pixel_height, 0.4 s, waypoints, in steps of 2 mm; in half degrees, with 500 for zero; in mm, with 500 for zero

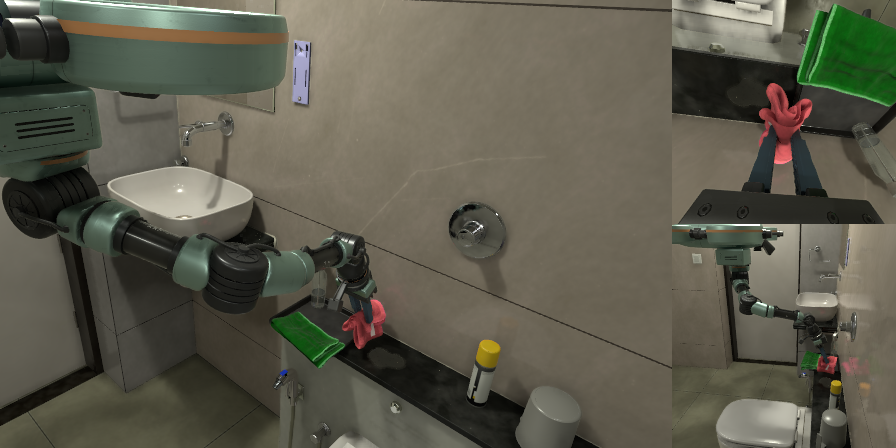R 109 633 877, 25 91 34, -81 0 59, 18. Camera 1293, 3 42 91, 100 -7 0

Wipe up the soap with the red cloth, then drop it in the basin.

R368319328500498500491
